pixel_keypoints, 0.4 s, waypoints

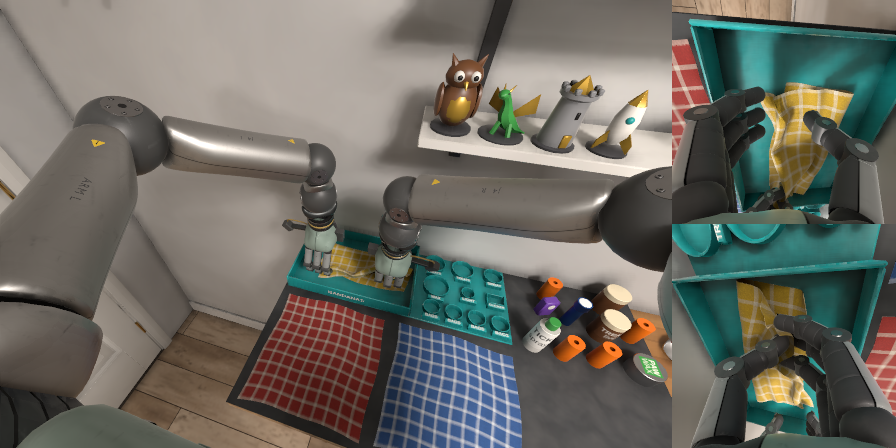R 136 126 731, 8 52 85, -30 83 -47, 0, tips 0 -4 142, 23 0 143, 0 13 148, -23 -1 143. L -30 92 765, 3 65 76, 31 -73 61, 40, tips 0 30 145, 23 -28 146, 0 -27 146, -23 -28 146. Base. Camera 651, 0 -72 -69

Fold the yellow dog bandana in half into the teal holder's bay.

R556542502552567502551578502t500509495i500499500m500488495r500500500 L487505504492541496485563499t500501500i500500500m500500500r500499500 B500500500
